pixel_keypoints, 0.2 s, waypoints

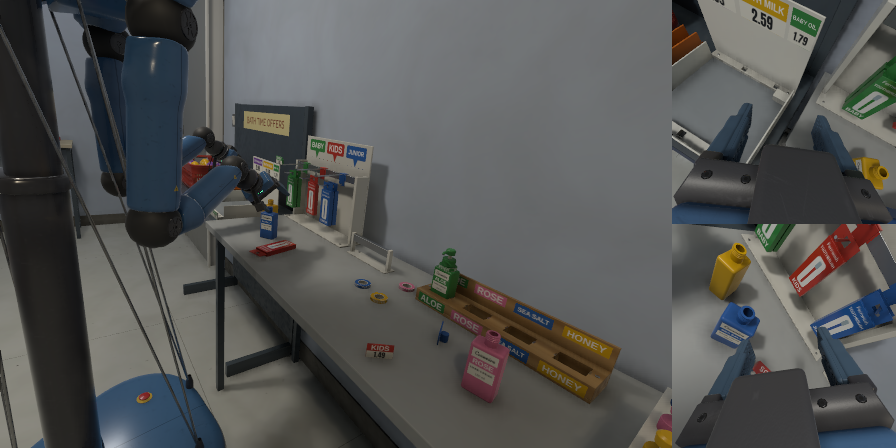R -203 -81 1128, 35 31 88, 79 -60 -10, 77. L -389 -223 1390, 37 39 84, 85 23 -48, 74. Base. Camera 421, 10 -95 -28

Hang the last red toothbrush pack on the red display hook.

R419444491428483488448452497 L387394500414421500398416500
